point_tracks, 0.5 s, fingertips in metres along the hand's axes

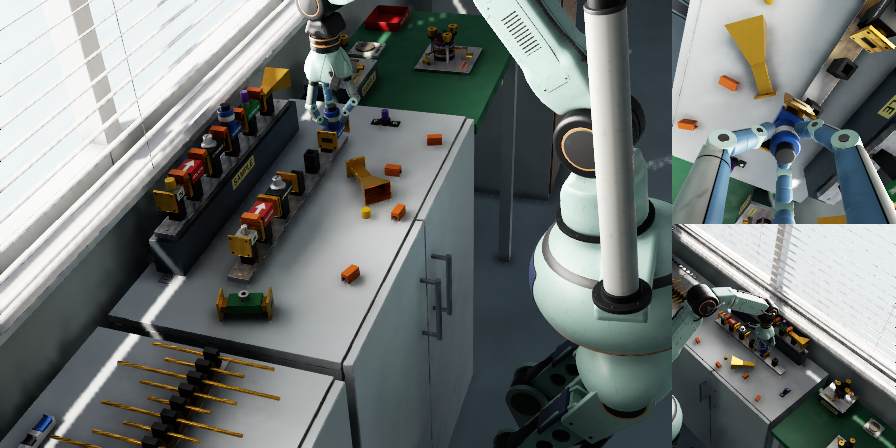R -6 -220 1800, 9 81 58, -93 -14 33, 26, tips 0 -20 146, 18 11 146, -19 11 146. Base. Camera 1002, -9 -81 -58
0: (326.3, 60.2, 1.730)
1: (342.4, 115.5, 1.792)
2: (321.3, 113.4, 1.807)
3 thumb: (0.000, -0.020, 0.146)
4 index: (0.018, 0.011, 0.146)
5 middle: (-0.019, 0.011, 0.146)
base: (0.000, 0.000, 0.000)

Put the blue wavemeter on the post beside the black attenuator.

0: (288.9, 81.3, 1.676)
1: (303.4, 137.2, 1.740)
2: (288.8, 135.6, 1.751)
3 thumb: (0.000, -0.005, 0.139)
4 index: (0.001, 0.001, 0.136)
5 middle: (0.000, 0.000, 0.136)
